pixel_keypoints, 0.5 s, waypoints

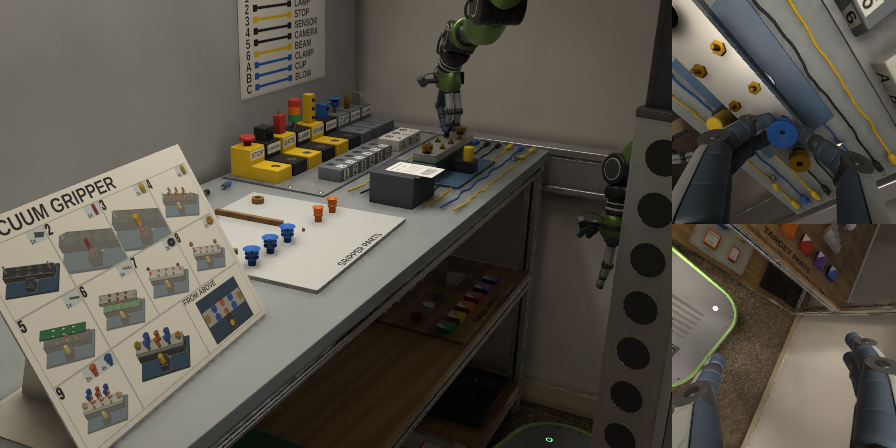R 606 78 1852, -15 64 75, -3 -76 65, 126, tips 0 -75 146, 12 74 147, -12 74 147. L 286 -258 2033, 1 95 30, -25 -28 92, 22, tips 0 20 145, 12 -19 147, -12 -19 146. Base. Camera 1440, 1 -94 -35

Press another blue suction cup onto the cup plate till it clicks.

R775499500762585500747512500t500500500i500500500m500500500 L606258483601327486610332480t500506500i500493500m500494500 B500500500
